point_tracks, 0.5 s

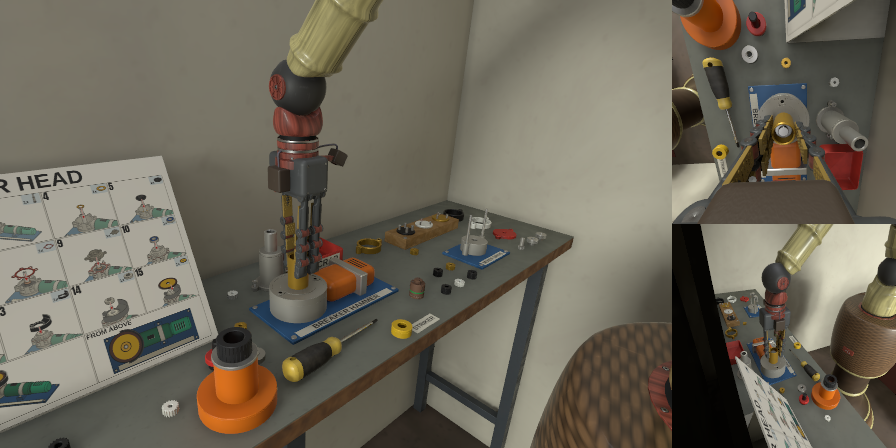R -64 59 706, -3 93 36, -67 -28 68, 34. Camera 411, 3 -93 -36
0: (297.0, 189.7, 0.664)
1: (307.0, 263.4, 0.688)
2: (287.5, 252.5, 0.725)

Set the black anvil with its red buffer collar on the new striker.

0: (297.2, 187.8, 0.662)
1: (309.2, 262.9, 0.683)
2: (285.7, 249.8, 0.728)
